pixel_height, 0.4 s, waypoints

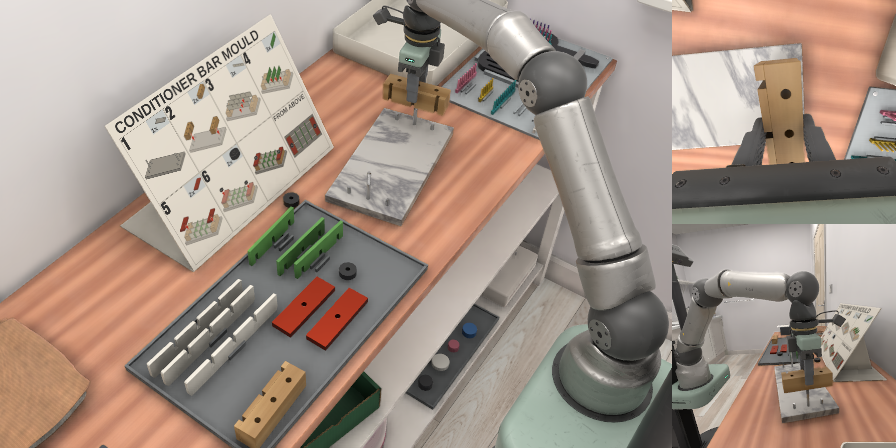R 161 946 1277, 0 100 0, 42 0 91, 37. Camera 1062, 0 72 69, 100 0 0

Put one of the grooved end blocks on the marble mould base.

R415093105500500500463
